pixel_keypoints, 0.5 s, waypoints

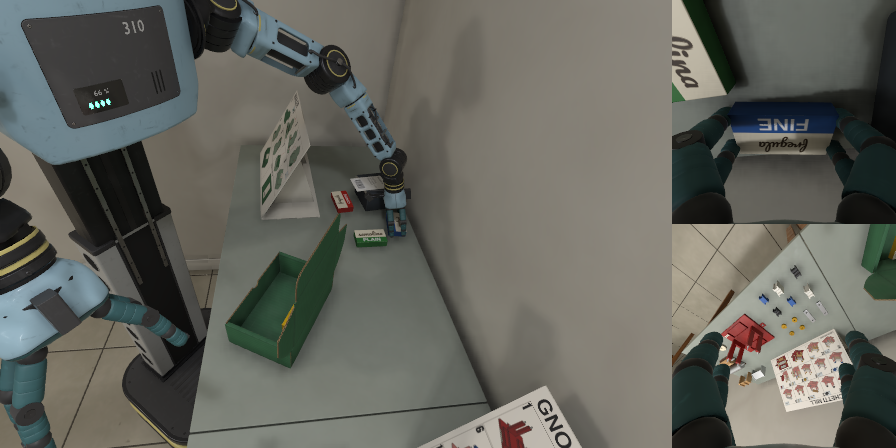R -223 154 335, 24 85 47, 53 -52 66, 112, tips 19 -66 131, 19 66 131, -19 66 131, -19 -66 131. L 195 -8 1105, 14 75 65, 2 -65 76, 90, tips 19 52 131, 19 -54 131, -19 -54 132, -19 52 131. Base. Camera 1524, 8 -75 -66

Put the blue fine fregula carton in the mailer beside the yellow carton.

R195594498201825500332658500t500500500i500500500m500500500 L554426455553460455556488462t500487501i500523501m500522501r500478501 B500500500
